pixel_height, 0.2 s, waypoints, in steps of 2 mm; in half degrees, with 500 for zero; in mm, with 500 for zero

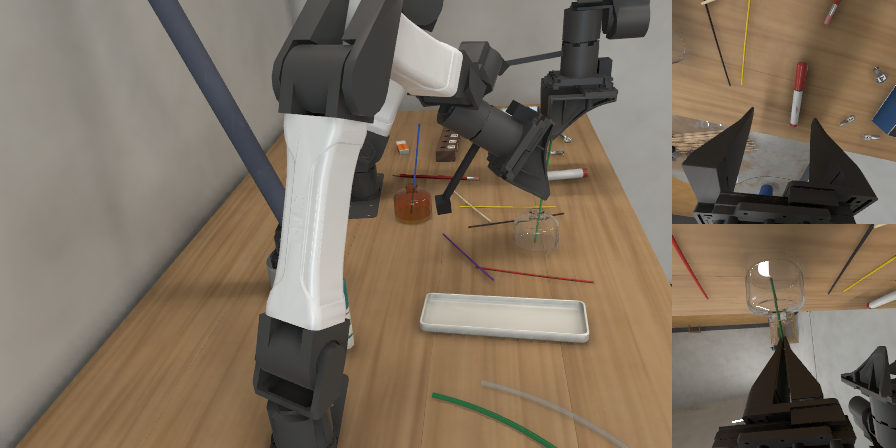R 255 389 778, 81 59 3, -9 7 99, 2. L 326 363 978, -3 100 -4, 18 5 98, 75. Camera 1276, -6 46 89, 99 13 0

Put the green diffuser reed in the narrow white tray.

R541183450500500500498
